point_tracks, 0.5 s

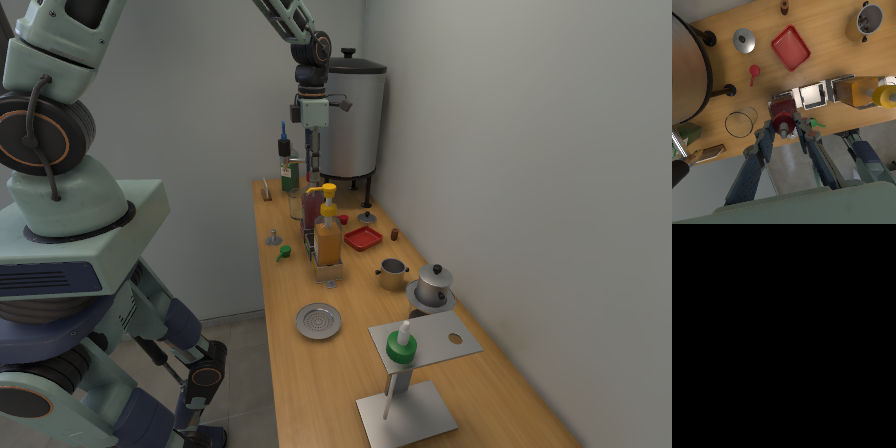R -61 -140 808, -3 85 53, 27 51 -82, 34. Base. Camera 510, 4 -86 -52
0: (311.2, 123.2, 0.745)
1: (309.7, 166.0, 0.830)
2: (313.9, 173.6, 0.786)
base: (0.000, 0.000, 0.000)

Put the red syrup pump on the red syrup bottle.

0: (311.4, 124.9, 0.746)
1: (316.3, 168.9, 0.824)
2: (307.3, 173.7, 0.794)
